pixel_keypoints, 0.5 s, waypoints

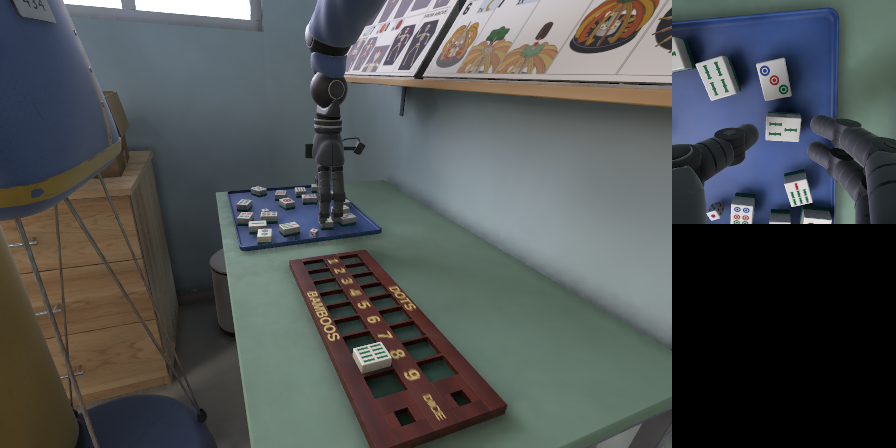R -23 -37 803, -3 92 40, 21 40 -89, 51, tips 0 -37 177, 15 36 178, -15 36 178. Camera 1141, 3 -92 -40

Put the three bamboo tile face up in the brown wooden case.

R490411513488479506492493519t500505500i500494500m500494500
